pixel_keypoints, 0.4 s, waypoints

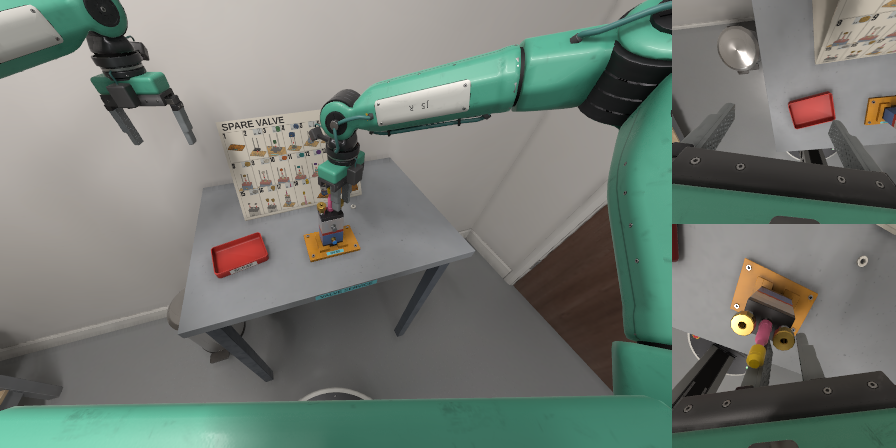R 13 -56 561, -1 69 72, 62 -57 54, 29. L -384 -191 499, 0 69 72, 100 -1 1, 110. Camera 529, 0 -69 -72

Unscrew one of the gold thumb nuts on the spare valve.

R505401501500471506509459496 L292277501357371501299371501
